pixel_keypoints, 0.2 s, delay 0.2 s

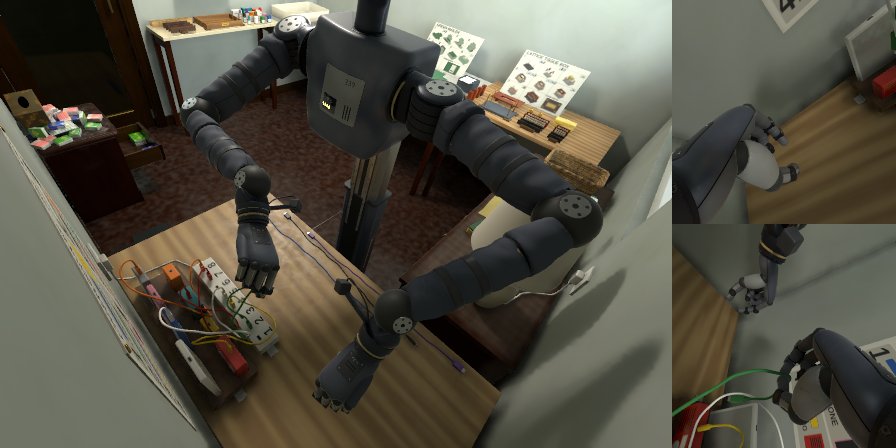R -161 138 622, -32 92 23, 56 38 -74, 0, tips 18 37 106, 19 52 108, 7 45 63, -10 42 56, -22 42 51. L -8 315 611, -12 68 72, 71 -46 54, 15, tips 15 -25 124, 15 -69 126, 6 -43 74, -10 -40 66, -21 -39 59. Base. Camera 856, 12 -68 -72

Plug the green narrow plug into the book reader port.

R434520499416599499419607499t500507497i501494496m500499500r500499500l500500500 L502709500t500500500i500500500m500499500r500500500l500500500 B500500500
